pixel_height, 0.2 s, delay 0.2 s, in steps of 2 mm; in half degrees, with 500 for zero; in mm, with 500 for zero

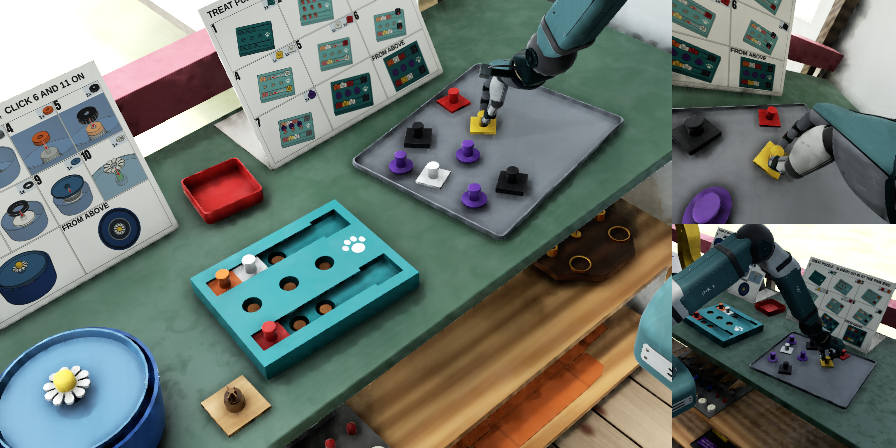R 181 929 1249, -32 95 0, 0 0 100, 7, tips 16 32 124, 15 64 125, 6 44 68. Camera 1785, -6 68 73, 100 9 0

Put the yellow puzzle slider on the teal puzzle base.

R485106434501513513493t501504499i500496499m500500500
